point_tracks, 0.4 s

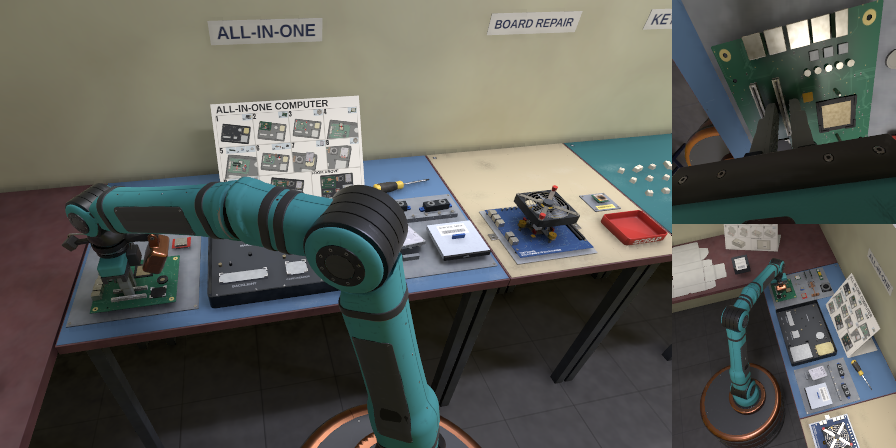R -470 143 973, -3 76 65, -21 -64 74, 15. Camera 786, 3 -76 -65
0: (112.4, 247.7, 0.895)
1: (127.3, 291.6, 0.960)
2: (129.5, 280.2, 0.985)

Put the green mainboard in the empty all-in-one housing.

0: (110.5, 244.2, 0.887)
1: (126.3, 286.0, 0.958)
2: (127.6, 279.3, 0.973)
